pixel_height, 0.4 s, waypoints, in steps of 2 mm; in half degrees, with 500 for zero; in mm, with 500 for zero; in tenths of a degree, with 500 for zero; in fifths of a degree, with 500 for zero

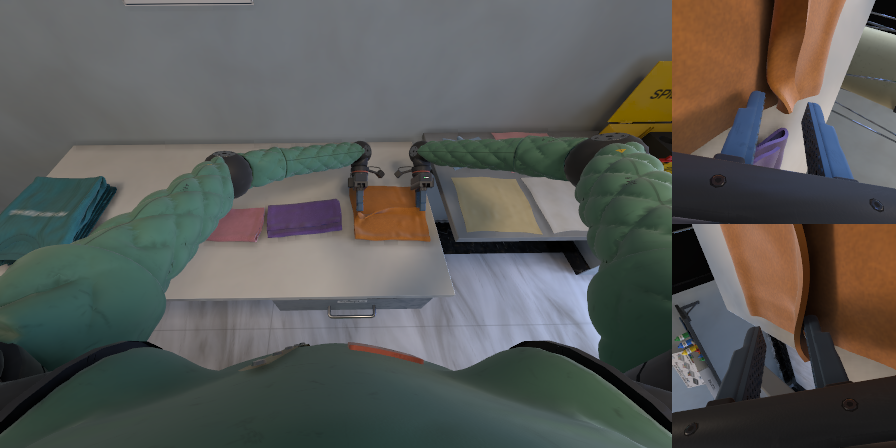R 320 737 556, 0 56 -83, 0 83 56, 32. L 88 737 556, 0 56 -83, 0 -83 -56, 32. Base. Head 0 56. Camera 1577, 0 84 55, 100 0 0

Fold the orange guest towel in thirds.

R415188423554499500505 L357188423555500500505 B500500500 E500500
